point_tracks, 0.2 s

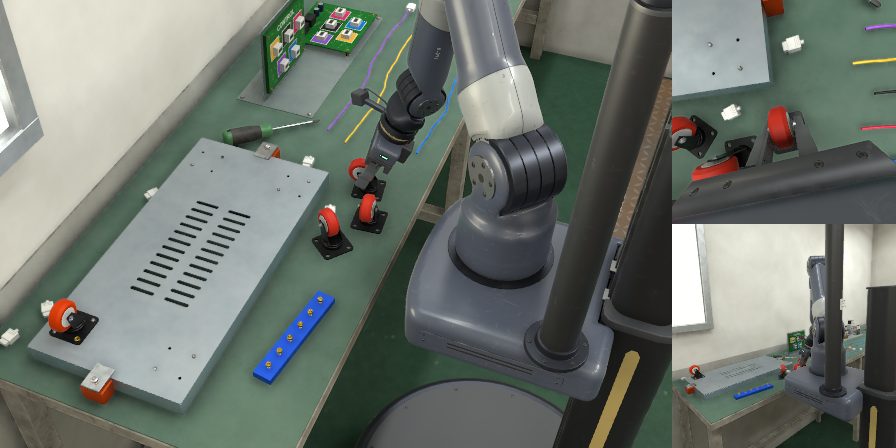R 53 -90 1576, -40 59 71, 23 -68 69, 28. Base. Camera 1049, 0 -71 -70
0: (392.5, 131.1, 1.491)
1: (360.9, 182.6, 1.559)
2: (366.4, 165.8, 1.593)
base: (0.000, 0.000, 0.000)

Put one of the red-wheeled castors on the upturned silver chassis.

0: (392.6, 125.8, 1.483)
1: (362.4, 172.8, 1.561)
2: (364.8, 165.6, 1.576)
